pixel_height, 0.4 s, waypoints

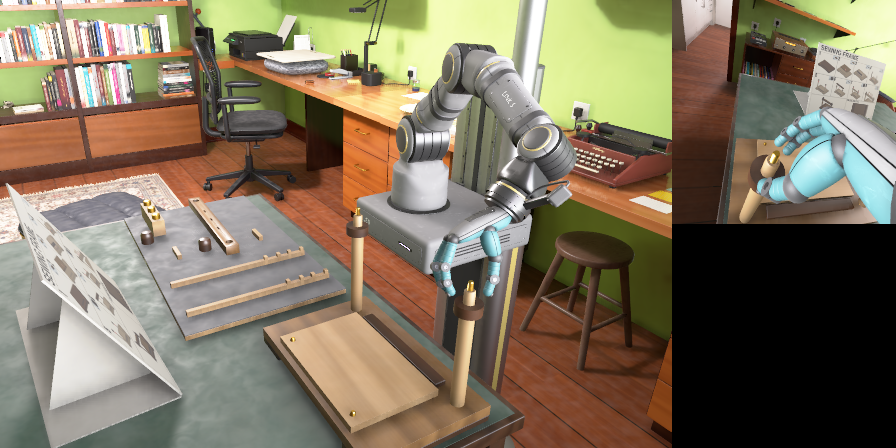R 180 393 647, -3 90 -43, -100 -1 3, 39, tips 12 13 105, 20 65 105, 5 64 105. Base. Camera 620, 0 42 91, 100 0 0

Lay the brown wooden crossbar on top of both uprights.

R472252281500500500514t501493500i500507500m500507500 B500500500
